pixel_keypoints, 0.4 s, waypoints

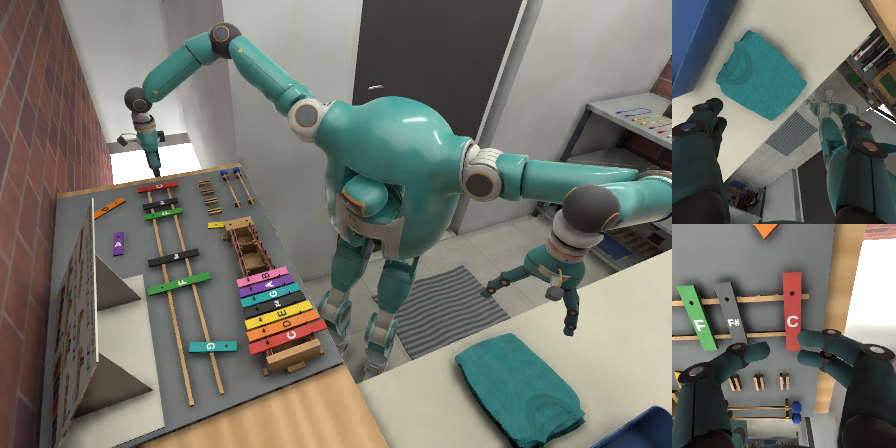R -574 -168 1262, -7 77 64, -43 -60 67, 27, tips 0 -23 130, 12 21 131, -12 21 131. L 356 155 733, -8 76 65, -89 -35 30, 126, tips 0 75 145, 12 -74 147, -12 -74 147. Base. Camera 1646, 8 -76 -65

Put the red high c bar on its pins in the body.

R314397542323451538321438541t500500500i500500500m500500500 L717556500650599500731648500
